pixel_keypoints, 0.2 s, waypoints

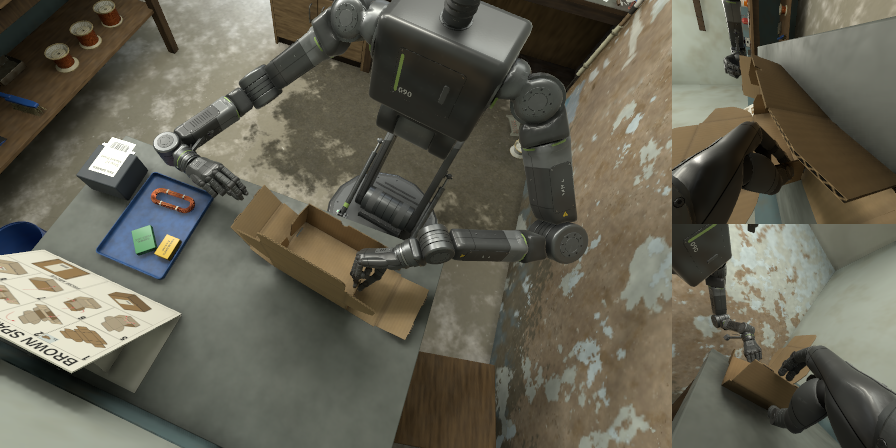R -254 -77 909, 64 69 34, 48 -2 -87, 45, tips 15 17 124, 23 78 125, 6 78 125, -10 40 65, -21 39 59. L 56 153 876, -42 84 35, 85 49 -16, 0, tips 16 -40 124, 17 -52 125, 6 -45 63, -10 -43 56, -22 -42 51. Base. Camera 900, 4 -41 -91

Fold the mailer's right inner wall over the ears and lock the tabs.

R367403500399456504405453497t500496500i500503500m500503500r500500501l500500501 L543533502525593503518587503t508472486i505528485m500500500r500500500l500500500 B500500500
